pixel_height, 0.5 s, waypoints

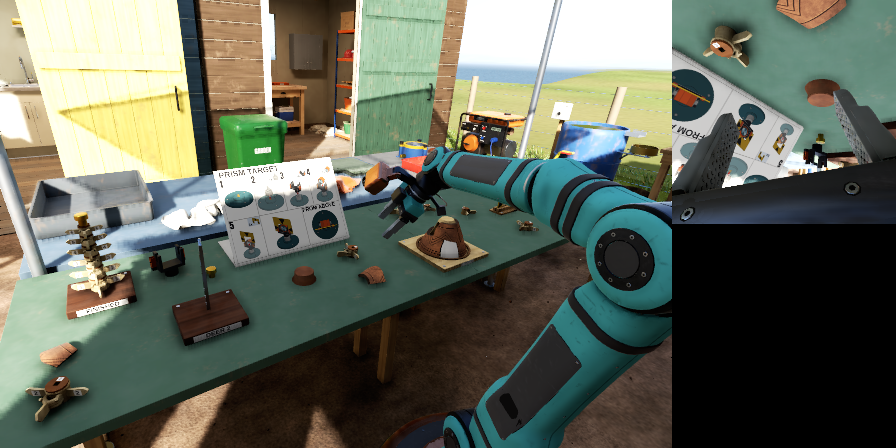R 152 425 942, -56 81 19, 4 26 -97, 76. Base. Camera 599, 1 41 91, 100 -3 0

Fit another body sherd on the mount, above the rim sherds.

R385223175500500500500 B512532499
